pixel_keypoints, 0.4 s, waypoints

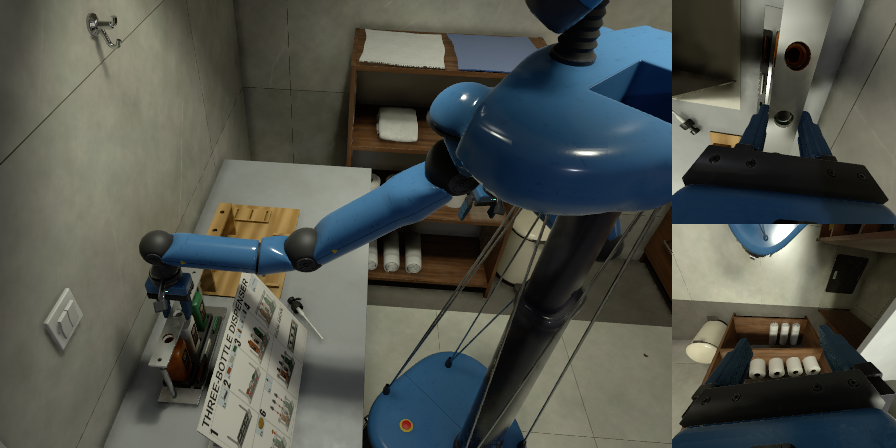R 449 -32 1566, -16 58 80, -97 7 -24, 94. L -389 215 1206, -2 74 67, -100 -7 4, 42. Base. Camera 1979, 2 -74 -67

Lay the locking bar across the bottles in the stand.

R654448500 L333585506333631505352633506
